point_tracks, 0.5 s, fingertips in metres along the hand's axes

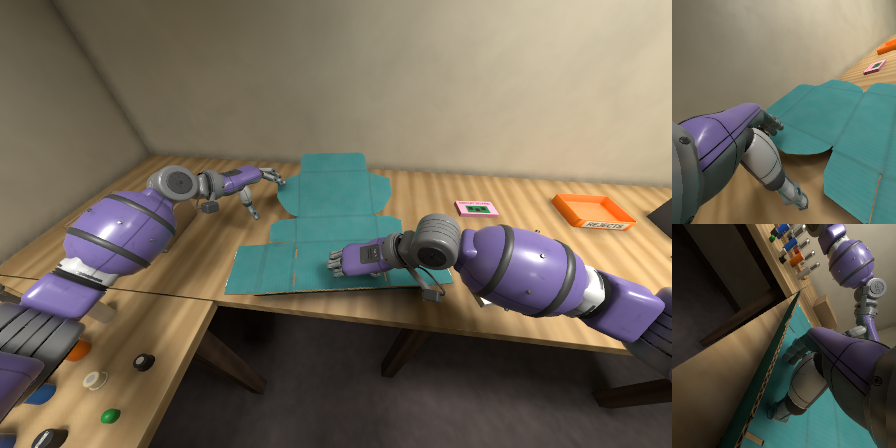R 45 113 526, -5 37 93, -100 0 -5, 73, tips 12 3 124, 20 90 126, 4 92 125, -12 93 121. L -182 -70 609, 34 44 83, -51 83 -22, 96, tips 15 12 123, 21 -106 124, 4 -106 126, -12 -106 121. Base. Head 0 46. Camera 475, 0 -69 -72
0: (362.3, 260.1, 0.415)
1: (373.7, 271.0, 0.529)
2: (334.3, 271.3, 0.524)
3 thumb: (0.012, 0.003, 0.124)
4 index: (0.020, 0.090, 0.126)
5 middle: (0.004, 0.092, 0.125)
6 ring: (-0.012, 0.093, 0.121)
10: (237.0, 169.2, 0.509)
11: (255.4, 214.8, 0.596)
12: (280.2, 180.5, 0.622)
13 thumb: (0.015, 0.012, 0.123)
14 index: (0.021, -0.106, 0.124)
15 middle: (0.004, -0.106, 0.126)
16 ring: (-0.012, -0.106, 0.121)
base: (0.000, 0.000, 0.000)
head: (-0.001, 0.804)

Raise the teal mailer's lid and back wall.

0: (362.3, 261.4, 0.421)
1: (373.8, 272.3, 0.534)
2: (334.9, 272.5, 0.530)
3 thumb: (0.015, 0.003, 0.125)
4 index: (0.021, 0.091, 0.126)
5 middle: (0.004, 0.091, 0.125)
10: (227.8, 170.5, 0.526)
11: (258.4, 213.7, 0.604)
12: (270.7, 176.6, 0.641)
16 ring: (-0.012, -0.107, 0.121)
head: (0.000, 0.804)
